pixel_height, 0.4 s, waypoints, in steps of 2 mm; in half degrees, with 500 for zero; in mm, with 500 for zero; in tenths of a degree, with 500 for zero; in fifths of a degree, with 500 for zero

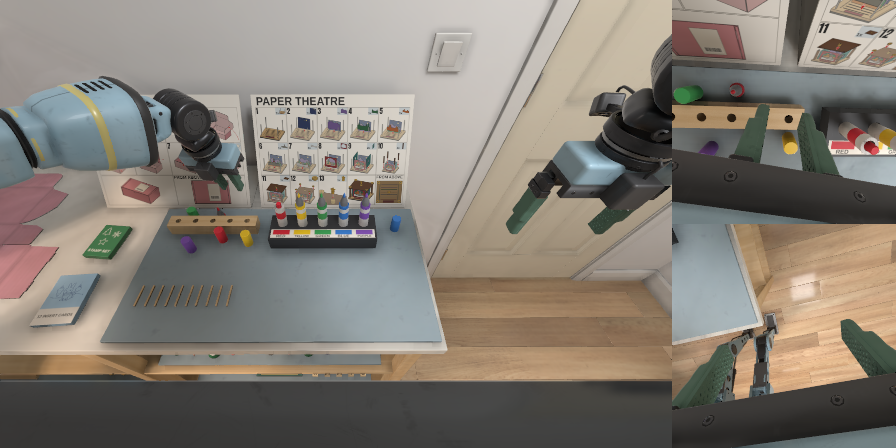R 313 299 250, 0 100 1, 100 0 0, 110. L -251 449 498, 7 97 23, 98 -3 -17, 31. Base. Head 0 50. Camera 1395, 0 77 64, 100 0 0

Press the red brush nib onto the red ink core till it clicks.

R557223548 L213199439493482504500 B500500500
